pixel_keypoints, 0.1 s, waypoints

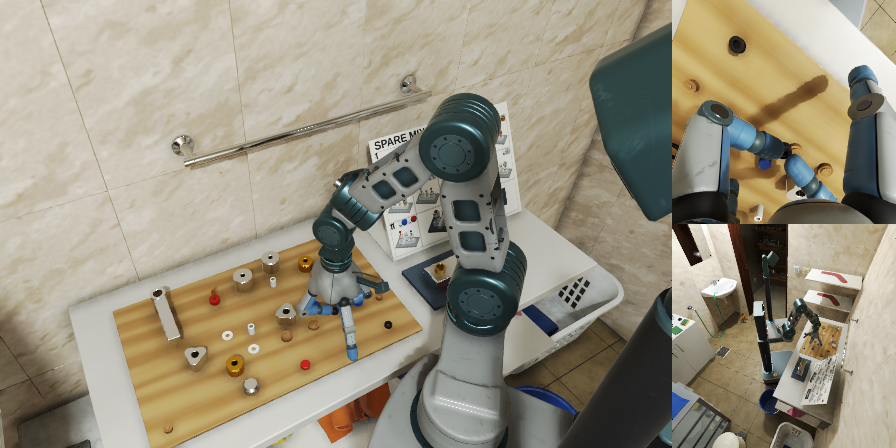R -3 192 1085, -2 74 67, -94 22 -27, 8, tips 0 -13 126, 102 0 154, 0 14 126, -103 0 153. Base. Camera 916, 2 -74 -67

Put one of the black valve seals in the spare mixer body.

R559524519559584515548585520t500501500i500500500m500499499r501500500 B501500500
